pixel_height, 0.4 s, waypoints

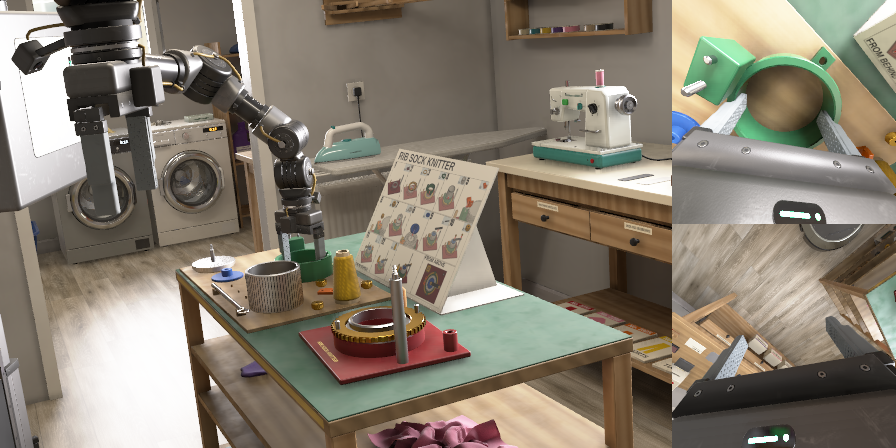R -214 130 821, 0 100 0, 8 0 100, 110. L -129 516 1941, 0 100 0, 75 0 -66, 99. Base. Camera 557, -2 22 98, 99 10 0

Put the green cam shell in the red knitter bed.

R127189427 L304245085500502500511 B500500500
